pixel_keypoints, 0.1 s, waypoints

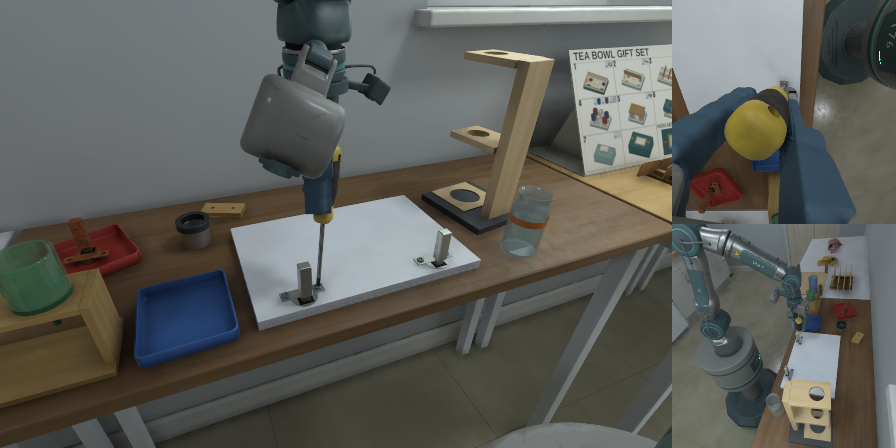R -22 -27 457, 0 85 53, 8 53 -85, 30. Base. Camera 378, 1 -85 -53

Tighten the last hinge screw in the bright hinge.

R480331503490466493474487519 B500500500
